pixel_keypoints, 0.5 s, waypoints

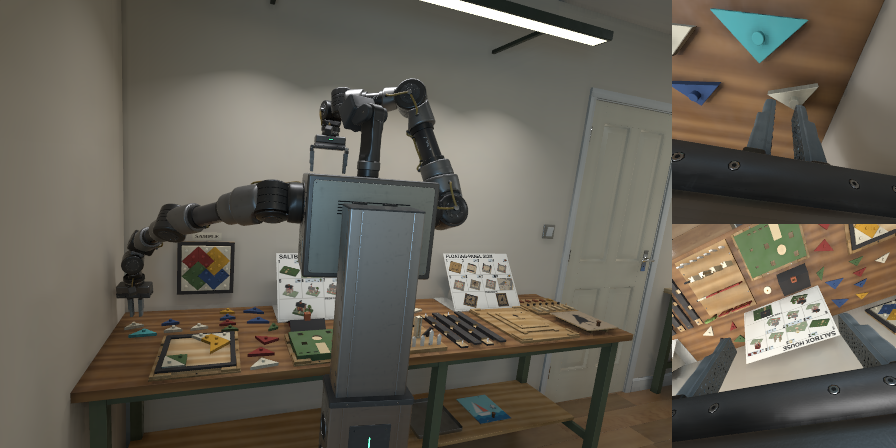R -30 -203 1283, -7 99 14, -98 -5 -18, 110. L -753 336 1304, -10 96 27, -97 -3 -22, 19. Base. Camera 1434, 8 -99 -14

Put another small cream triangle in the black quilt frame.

R493368500 L297600508293642506304642509
